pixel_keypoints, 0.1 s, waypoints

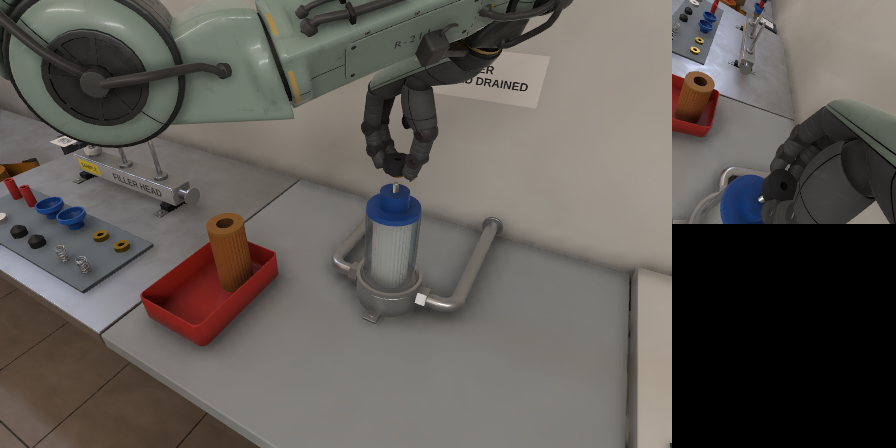R 83 -85 546, 2 81 59, -56 -48 67, 28, tips 20 32 148, 31 79 150, 8 79 149, -13 51 67. Camera 504, -2 -81 -59

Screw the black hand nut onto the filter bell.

R568274507569418515553403497t503532489i498482494m499485494r500500500
